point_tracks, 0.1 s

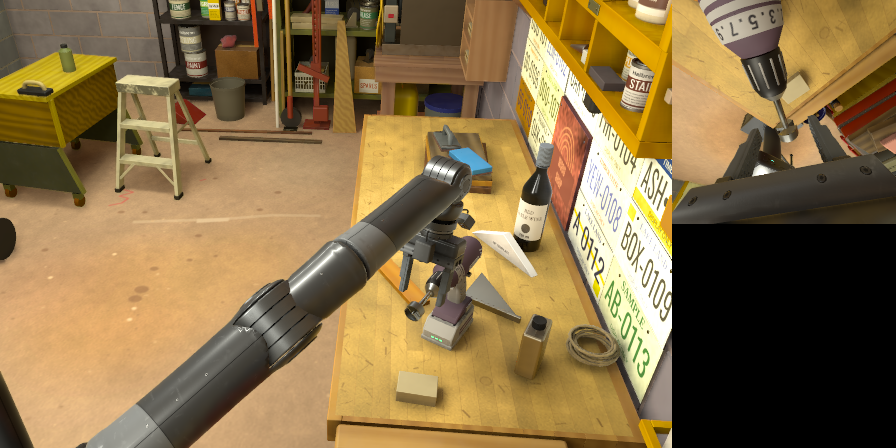R 163 128 1119, -14 92 35, 82 31 -48, 67. Camera 939, 0 -84 -55
0: (433.9, 232.3, 1.077)
1: (401.2, 282.6, 1.140)
2: (442.1, 299.3, 1.098)

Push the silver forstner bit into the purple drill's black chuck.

0: (433.0, 219.6, 1.051)
1: (391.4, 268.6, 1.122)
2: (450.5, 292.0, 1.064)
